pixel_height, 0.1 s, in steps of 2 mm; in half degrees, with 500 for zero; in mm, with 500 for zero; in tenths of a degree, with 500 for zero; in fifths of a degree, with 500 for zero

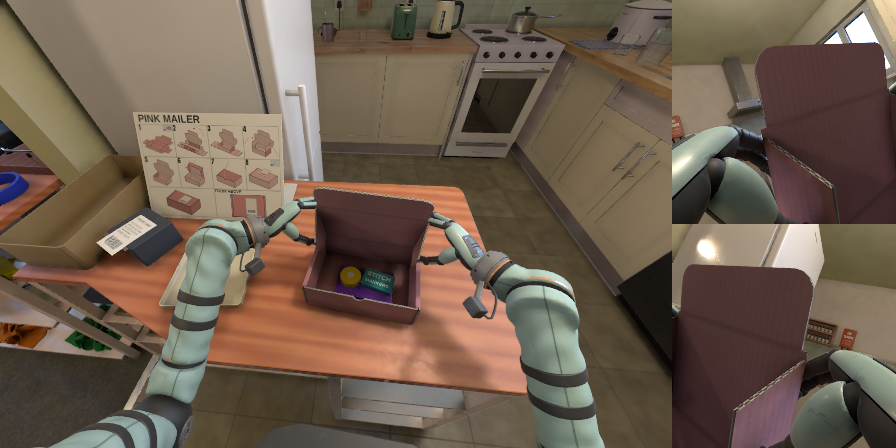R 156 388 317, -60 65 47, -7 -63 78, 54, tips 12 6 105, 18 72 106, 4 72 106. L -42 387 361, 75 64 17, -39 63 -67, 53, tips 13 -6 104, 18 -72 105, 3 -72 105. Base. Head 9 38. Camera 1347, -2 73 69, 100 2 0

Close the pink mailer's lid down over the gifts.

R420234484499496502498t500501500i500499500 L320219484498503497498t499498501i500501500m500500500 B500500500
